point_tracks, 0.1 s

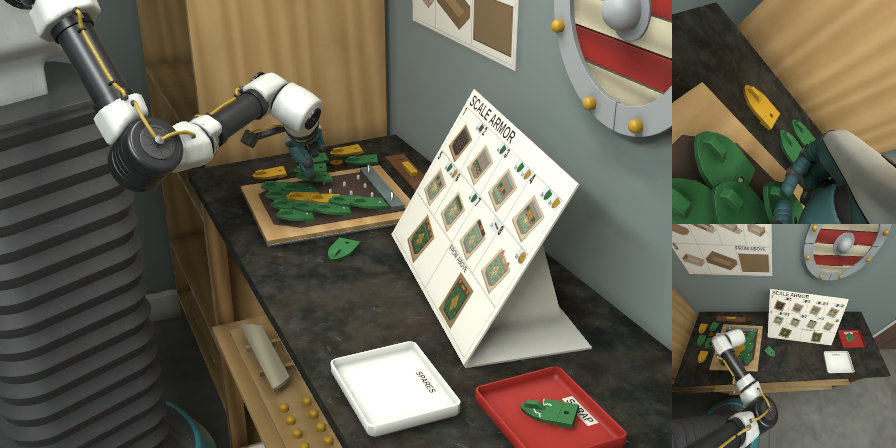R -54 -98 1802, 29 78 55, -28 -48 83, 0, tips 17 37 106, 19 56 108, 6 44 67, -10 42 59, -22 40 54. Base. Camera 748, -4 -90 -44
0: (289.0, 123.9, 1.736)
1: (309.4, 176.4, 1.794)
2: (306.9, 172.1, 1.810)
3: (0.017, 0.037, 0.106)
4: (0.019, 0.056, 0.108)
5: (0.006, 0.044, 0.067)
6: (-0.010, 0.042, 0.059)
7: (-0.022, 0.040, 0.054)
base: (0.000, 0.000, 0.000)

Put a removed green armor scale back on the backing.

0: (287.9, 125.9, 1.736)
1: (308.4, 178.3, 1.793)
2: (305.8, 174.0, 1.810)
3: (0.018, 0.039, 0.105)
4: (0.019, 0.053, 0.105)
5: (0.006, 0.044, 0.066)
6: (-0.011, 0.042, 0.059)
7: (-0.021, 0.040, 0.054)
